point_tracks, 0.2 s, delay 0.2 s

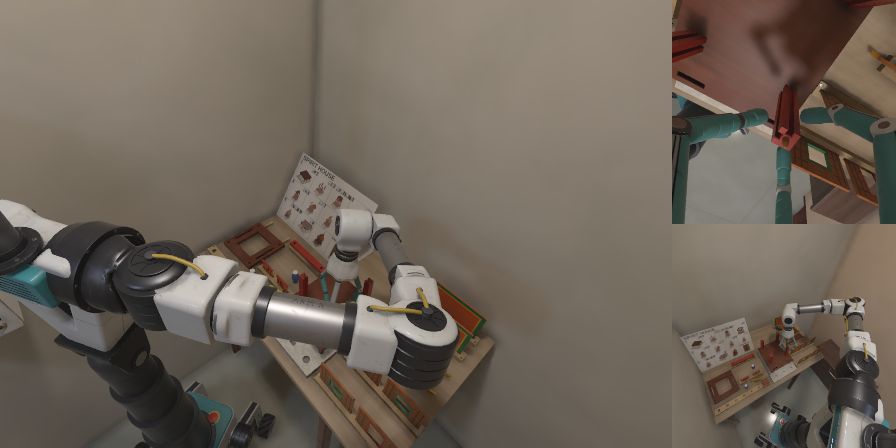R -5 238 967, -15 80 58, 69 51 -52, 37, tips 0 -24 200, 21 13 200, -22 12 199. Base. Camera 1037, 7 -72 -69
0: (339.8, 277.4, 0.897)
1: (326.4, 301.3, 0.982)
2: (340.1, 314.0, 0.952)
3: (0.000, -0.024, 0.200)
4: (0.021, 0.013, 0.200)
5: (-0.022, 0.012, 0.199)
base: (0.000, 0.000, 0.000)

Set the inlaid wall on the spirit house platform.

0: (340.8, 269.3, 0.873)
1: (326.9, 294.5, 0.958)
2: (341.0, 307.4, 0.928)
4: (0.022, 0.013, 0.200)
5: (-0.022, 0.013, 0.199)
